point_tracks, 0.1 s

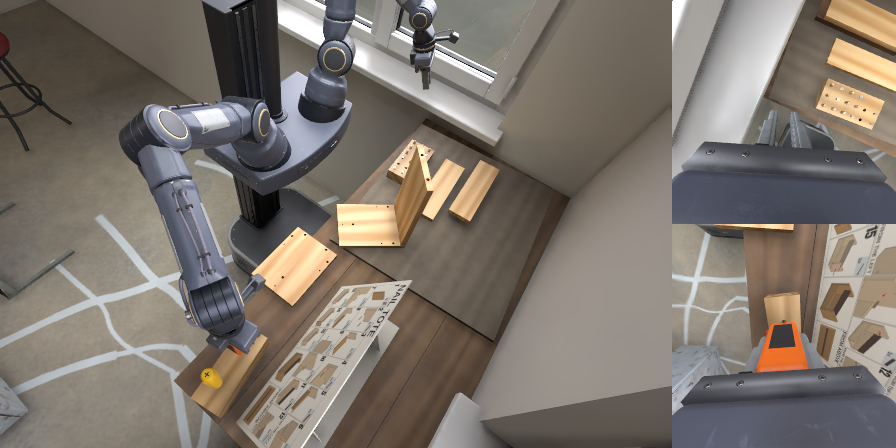R -212 245 777, -9 53 84, 87 45 -19, 42. L 304 -473 1227, 24 60 76, -30 79 -53, 18. Base. Camera 970, 9 -53 -84
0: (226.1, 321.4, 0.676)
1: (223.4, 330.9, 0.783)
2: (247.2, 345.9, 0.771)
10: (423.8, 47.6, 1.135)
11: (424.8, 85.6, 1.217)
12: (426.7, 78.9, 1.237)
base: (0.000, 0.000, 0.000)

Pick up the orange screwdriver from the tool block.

0: (224.1, 316.3, 0.651)
1: (223.4, 328.1, 0.757)
2: (244.1, 341.1, 0.747)
10: (423.8, 47.6, 1.136)
11: (424.8, 85.5, 1.217)
12: (426.7, 78.8, 1.237)
